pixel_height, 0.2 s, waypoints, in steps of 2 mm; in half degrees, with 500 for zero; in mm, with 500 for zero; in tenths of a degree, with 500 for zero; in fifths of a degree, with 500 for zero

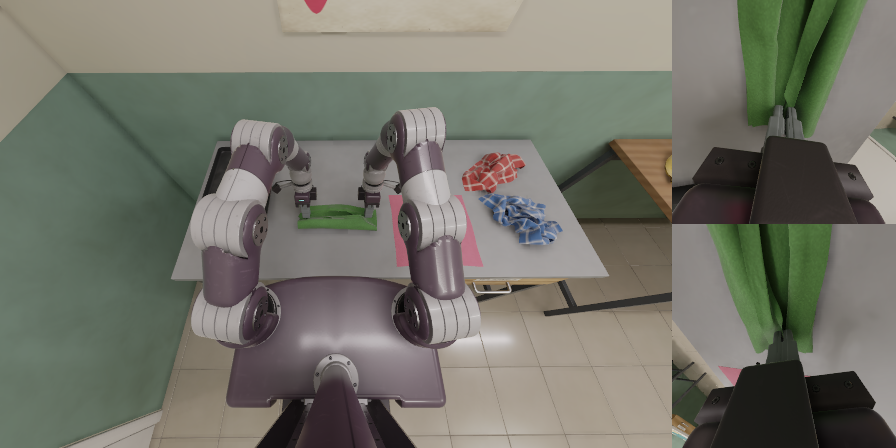R 123 733 431, 0 96 -27, 1 27 96, 2. L -113 739 435, 1 96 -27, -1 -27 -96, 6. Base. Head 0 62. Camera 1560, 0 88 47, 100 0 0

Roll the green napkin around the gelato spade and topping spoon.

R367213414500500500507 L305212411500500500502 B500500500
